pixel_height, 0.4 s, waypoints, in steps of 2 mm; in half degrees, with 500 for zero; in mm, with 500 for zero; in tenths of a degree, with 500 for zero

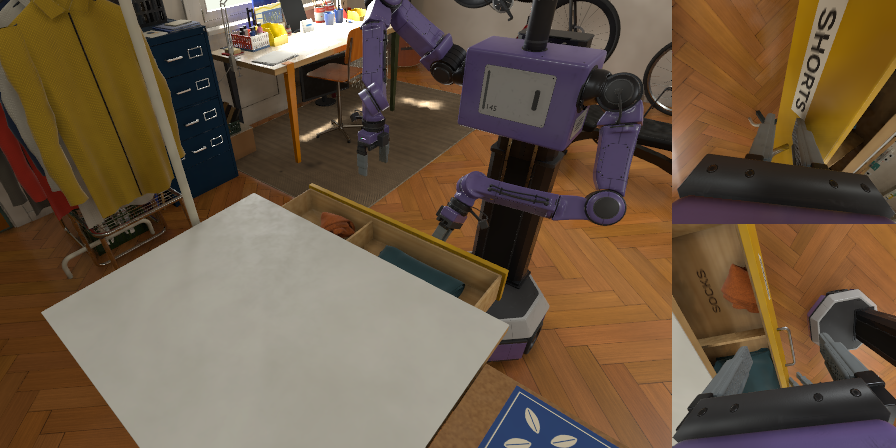R 84 649 1156, 0 100 0, 67 0 74, 94. L 263 846 992, -52 81 -29, -55 -57 -61, 27. Base. Camera 1567, -3 60 80, 100 5 0

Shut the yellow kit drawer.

R372164459 L425252359492501509501 B500500500
